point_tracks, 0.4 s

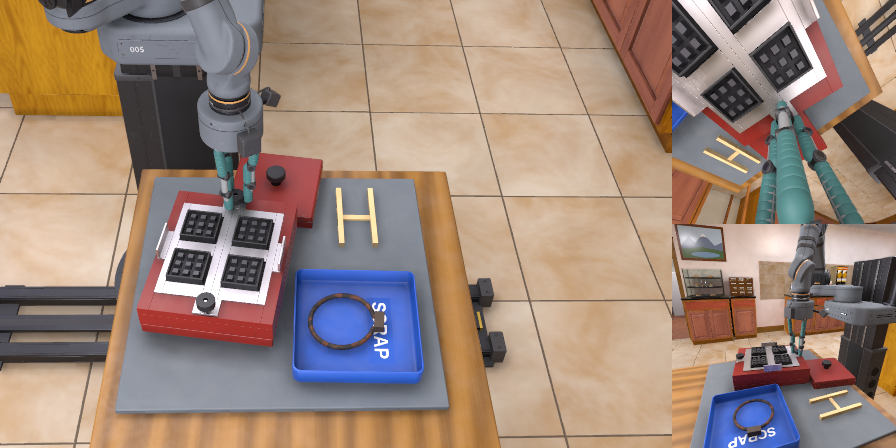R -172 -51 1327, -5 68 73, -100 -1 -6, 26. Base. Camera 1895, 5 -68 -73
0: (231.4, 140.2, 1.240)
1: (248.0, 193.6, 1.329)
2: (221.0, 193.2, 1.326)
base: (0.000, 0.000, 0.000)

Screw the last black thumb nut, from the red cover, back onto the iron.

0: (230.6, 140.1, 1.240)
1: (240.8, 199.4, 1.318)
2: (228.3, 187.5, 1.336)
